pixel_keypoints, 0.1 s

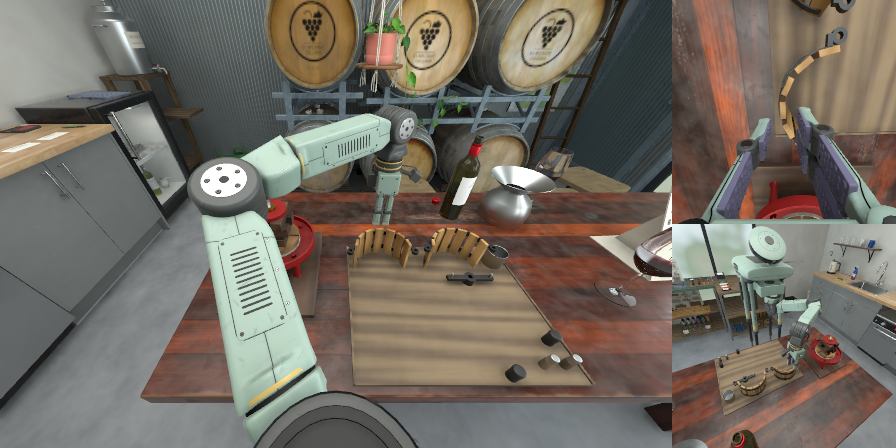R 126 -25 639, 0 77 64, -4 64 -77, 28. Base. Head 0 40. Camera 554, 0 -77 -64

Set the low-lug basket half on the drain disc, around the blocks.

R551431503544479503547494503
